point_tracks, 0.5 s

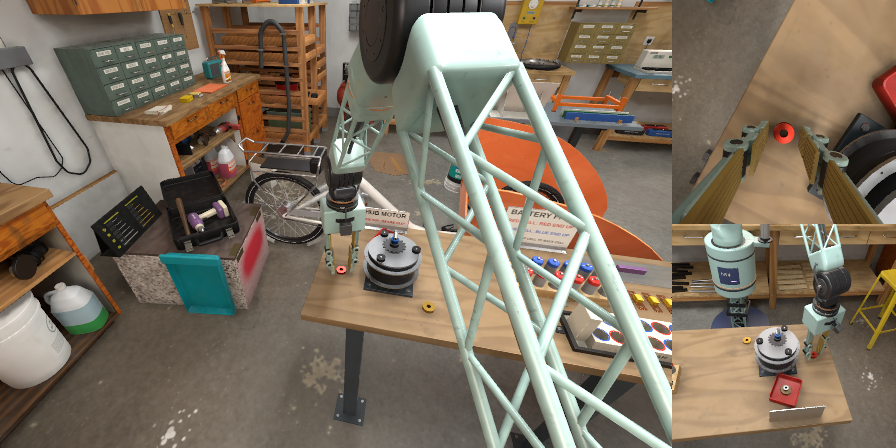R 18 132 986, 0 80 60, 98 -11 14, 47. Base. Camera 732, 0 -80 -60
0: (341.0, 235.0, 0.914)
1: (330.4, 265.0, 0.981)
2: (350.8, 262.3, 0.990)
base: (0.000, 0.000, 0.000)

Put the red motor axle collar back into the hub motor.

0: (341.0, 236.6, 0.917)
1: (336.5, 265.4, 0.988)
2: (344.7, 264.3, 0.992)
